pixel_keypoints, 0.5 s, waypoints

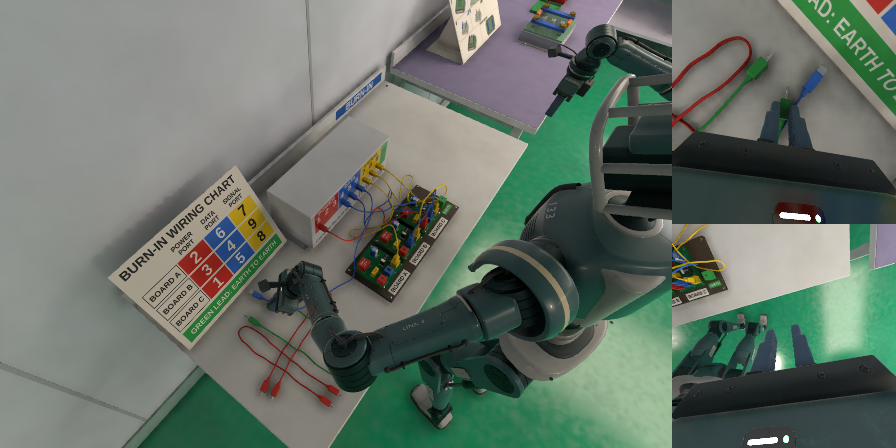R 618 -328 1101, -7 51 85, 63 -64 44, 22. L -178 229 1098, -52 49 70, 1 -81 58, 13. Base. Camera 1055, 1 -57 -82

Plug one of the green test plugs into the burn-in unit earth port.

R740274500 L462578486444597485442607492 B500500500
